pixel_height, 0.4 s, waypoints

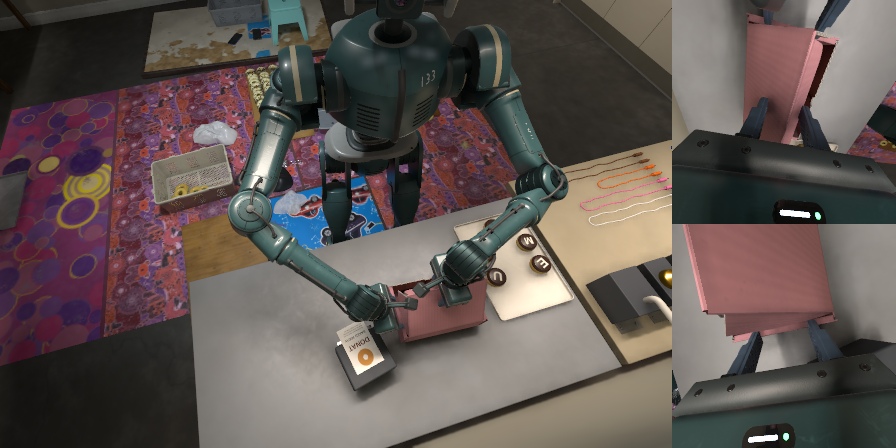R 139 871 205, 47 88 10, 20 1 -98, 64. L 239 790 235, 1 100 0, -20 1 98, 44. Base. Camera 946, -2 88 48, 100 2 0

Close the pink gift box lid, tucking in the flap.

R393312067501500501501 L437291147507499501506 B500500500
